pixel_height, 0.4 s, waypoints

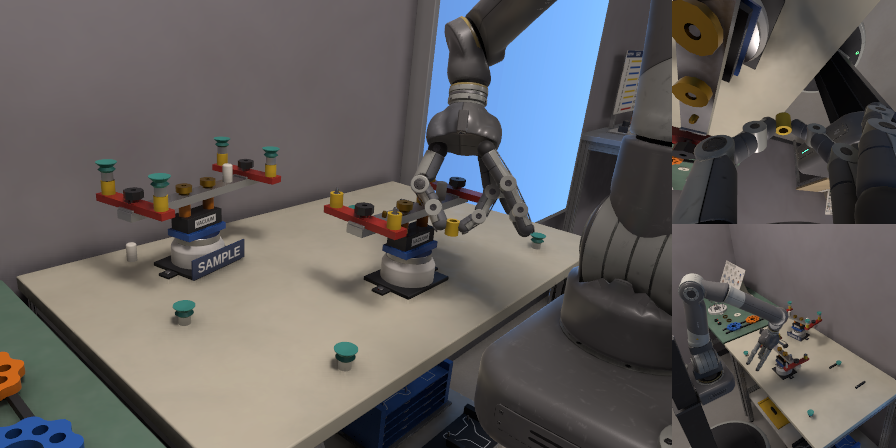R 196 275 805, -7 92 -39, 96 -4 -28, 14, tips 0 -21 175, 30 106 172, 0 17 178, -30 104 173. Base. Camera 428, 2 34 94, 100 -6 0

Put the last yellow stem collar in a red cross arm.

R471173206499468500486t500511496i500503499m500483493r500493503 B500500500
